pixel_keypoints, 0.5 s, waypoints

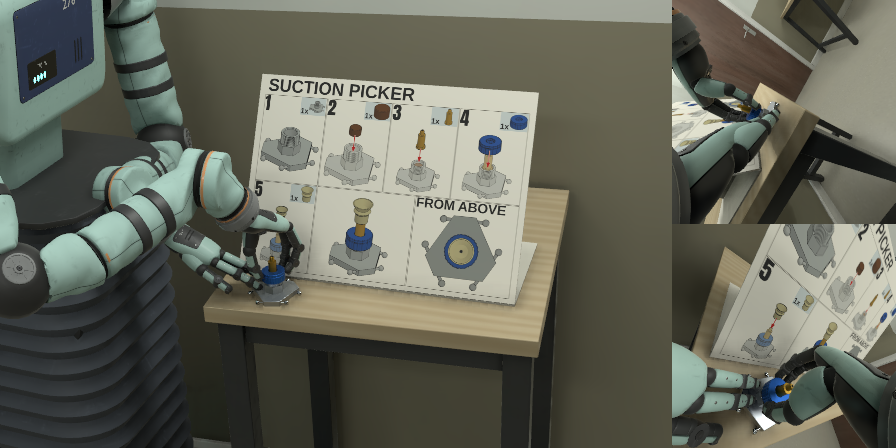R -93 65 1618, 4 89 46, 84 -28 46, 30, tips 13 18 105, 20 61 105, 6 62 105. L -181 100 1686, 23 77 60, -93 -2 38, 26, tips 47 -87 63, 23 -121 81, 4 -129 85. Base. Camera 827, -5 -89 -45

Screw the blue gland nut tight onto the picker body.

R431455500433575498440559501t501513497i499492499m499493498 L363522503371607505389612509i505528520m503515514 B500500500
